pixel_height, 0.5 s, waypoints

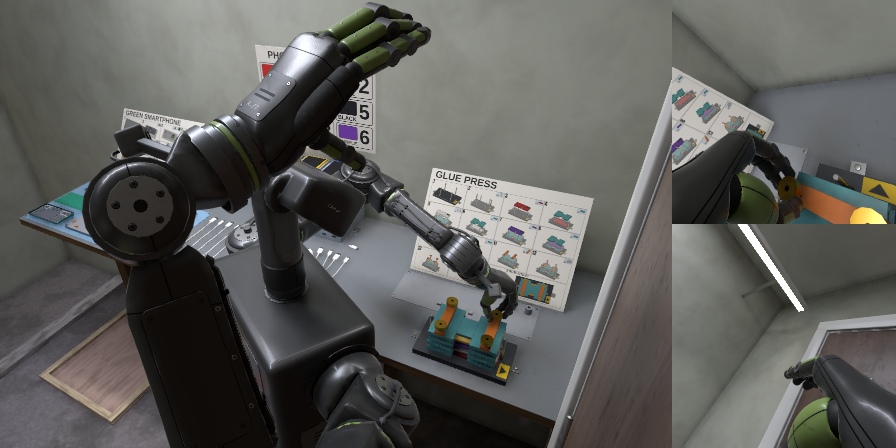R 28 150 422, 72 39 58, 32 -92 22, 96, tips 15 -12 123, 21 106 124, 4 106 125, -13 107 122, -28 104 102. L 332 813 821, 1 100 0, -94 1 -33, 17, tips 19 -31 124, 24 -65 125, 5 -61 124, -10 -42 56, -22 -41 51. Base. Camera 920, -2 55 83, 100 4 0

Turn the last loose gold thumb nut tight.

R374098770t500500500 L495313108500520501485t495469487i498517495m501511495r499498499l500500500
